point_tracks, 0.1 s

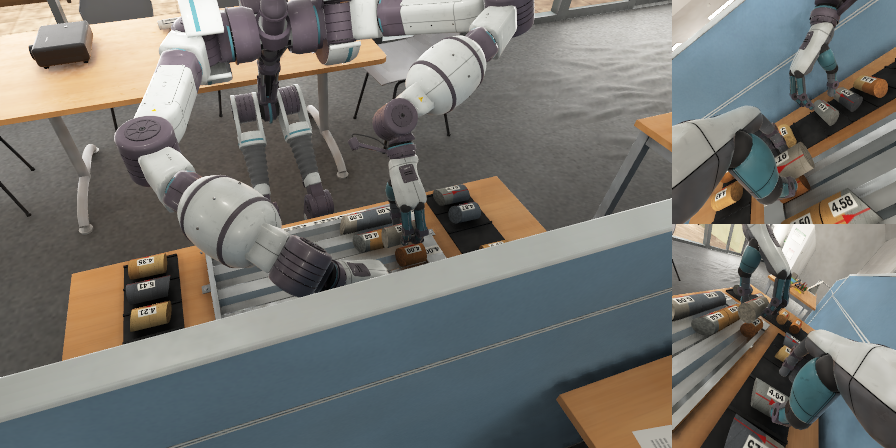R 64 167 946, 10 67 73, 93 -33 17, 49, tips 22 23 153, 30 93 155, 6 92 155. L 155 14 1059, 4 78 62, -31 -58 75, 41, tips 21 -26 153, 29 -87 155, 5 -87 155. Base. Camera 873, -1 -71 -71
0: (362.5, 269.0, 0.858)
1: (350.6, 309.5, 0.940)
2: (380.9, 297.6, 0.952)
3: (0.022, 0.023, 0.153)
4: (0.030, 0.093, 0.155)
5: (0.006, 0.092, 0.155)
10: (404.6, 186.1, 0.985)
11: (396.3, 221.5, 1.082)
12: (407.3, 236.9, 1.037)
13: (0.021, -0.026, 0.153)
14: (0.029, -0.087, 0.155)
15: (0.005, -0.087, 0.155)
base: (0.000, 0.000, 0.000)

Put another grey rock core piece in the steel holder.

0: (361.9, 268.7, 0.859)
1: (350.3, 309.6, 0.940)
2: (380.6, 297.7, 0.952)
10: (376.6, 178.8, 1.006)
11: (371.8, 215.5, 1.099)
12: (379.2, 226.9, 1.065)
13: (0.023, -0.056, 0.145)
14: (0.029, -0.068, 0.149)
15: (0.006, -0.078, 0.152)
